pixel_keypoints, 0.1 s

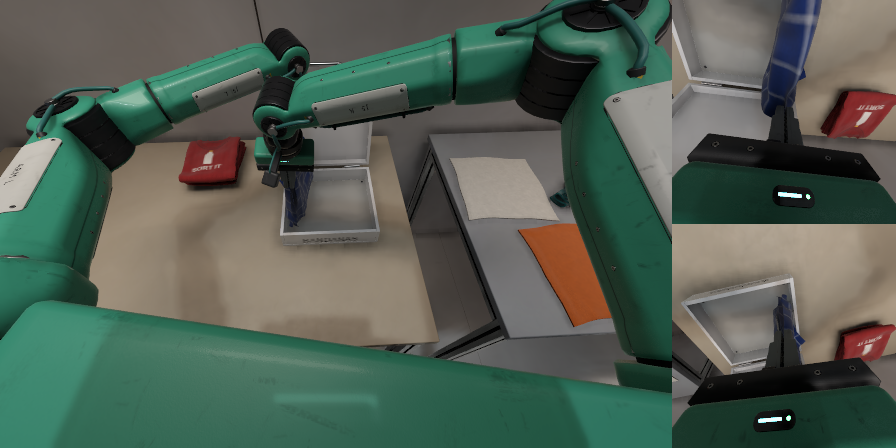R -108 -96 604, -9 41 91, -100 -1 -10, 2. L -115 -238 703, -9 45 89, -100 -1 -9, 2. Base. Head 8 55. Camera 1472, 0 -57 -82

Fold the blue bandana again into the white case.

R463395534465444527459444527 L464320527461375523467375523 B500500500
